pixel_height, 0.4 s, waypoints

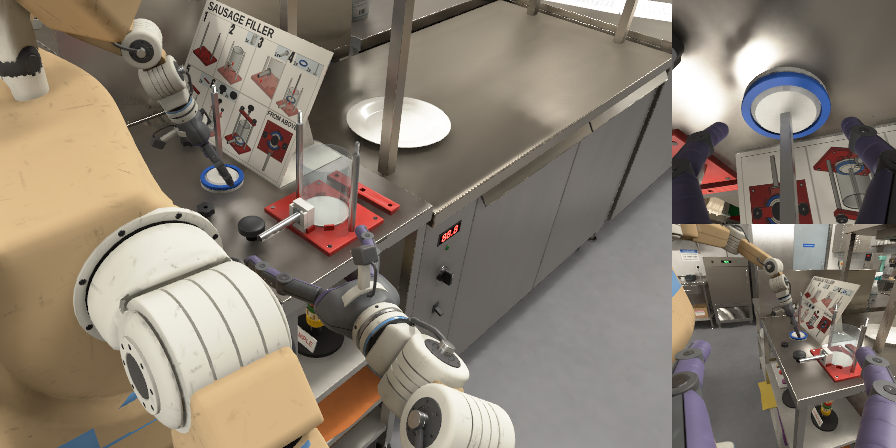R -11 500 581, -48 7 88, 88 3 47, 126, tips 0 -74 146, 0 74 147. L -221 734 1112, 33 92 19, -50 0 87, 102, tips 0 60 146, 0 -59 146. Base. Camera 778, 2 62 78, 100 -4 0

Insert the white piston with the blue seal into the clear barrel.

R311248278 L216163048500500500497t500496500i500503500 B500500500
